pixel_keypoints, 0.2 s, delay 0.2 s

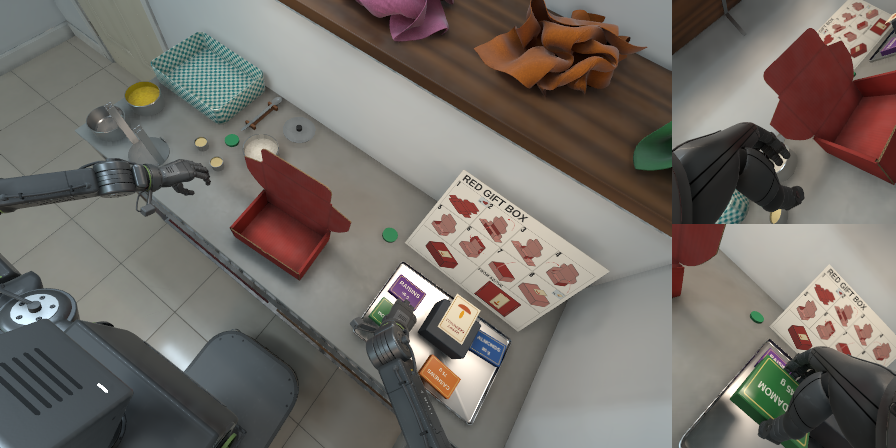R 139 241 834, -9 40 91, 62 -69 36, 59, tips 13 5 105, 18 77 105, 3 77 105, -10 77 102, -23 73 91. L -366 -99 864, 13 25 96, -80 60 -5, 36, tips 13 -15 104, 18 -63 105, 3 -64 106, -10 -64 102, -23 -66 92. Base. Camera 967, 8 -40 -91

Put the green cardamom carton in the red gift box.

R557611491540640495552609490t500516499i500491500m500495500r500498500 L335415500353453500372433500t500500501i500500500m500500500r500500500l500500500 B500500500
